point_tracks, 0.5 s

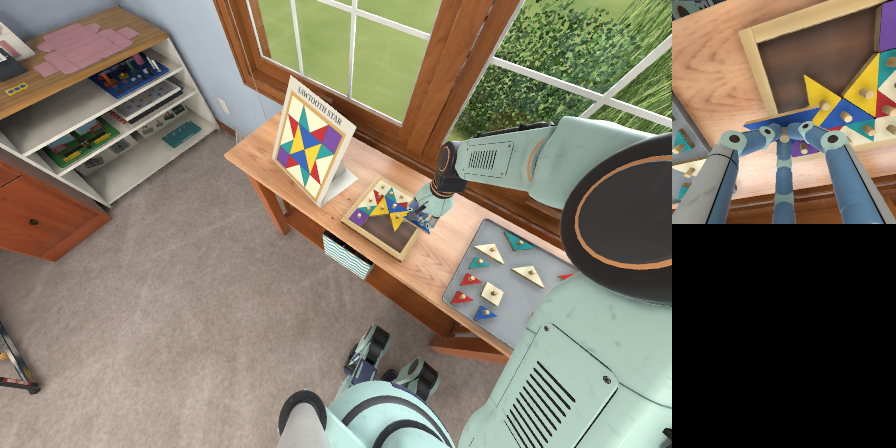R 258 -17 680, 1 45 89, -13 -89 44, 7, tips 0 -11 146, 10 6 146, -10 6 146. Base. Camera 689, 0 -44 -90
0: (435.6, 195.2, 0.573)
1: (421.4, 221.2, 0.674)
2: (418.7, 213.4, 0.686)
3: (0.000, -0.011, 0.146)
4: (0.010, 0.006, 0.146)
5: (-0.010, 0.006, 0.146)
base: (0.000, 0.000, 0.000)

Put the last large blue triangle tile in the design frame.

0: (397.2, 191.8, 0.601)
1: (388.5, 216.2, 0.704)
2: (387.0, 210.7, 0.713)
3: (0.000, -0.004, 0.143)
4: (0.001, 0.000, 0.140)
5: (0.000, 0.000, 0.141)
